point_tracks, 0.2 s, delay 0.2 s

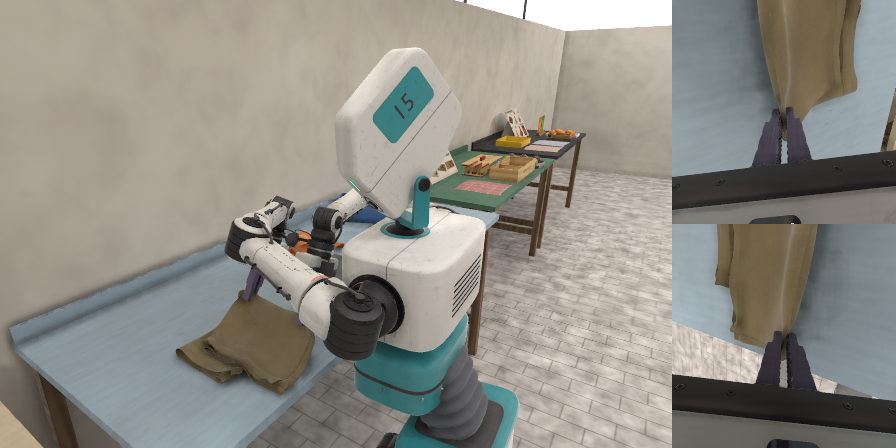R -83 241 1102, -23 97 -1, 54 14 83, 9. L -241 200 1220, -35 94 6, -54 -14 -83, 8. Base. Camera 1486, -1 -94 -34
0: (313.2, 272.2, 1.104)
1: (298.6, 318.8, 1.090)
2: (305.4, 318.3, 1.114)
10: (263.2, 254.8, 1.212)
11: (245.2, 294.8, 1.208)
12: (252.2, 294.9, 1.231)
base: (0.000, 0.000, 0.000)

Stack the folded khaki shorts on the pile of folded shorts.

0: (312.8, 260.5, 1.093)
1: (298.2, 307.4, 1.080)
2: (304.8, 307.2, 1.102)
10: (262.5, 243.8, 1.201)
11: (244.7, 284.1, 1.198)
12: (251.0, 284.4, 1.219)
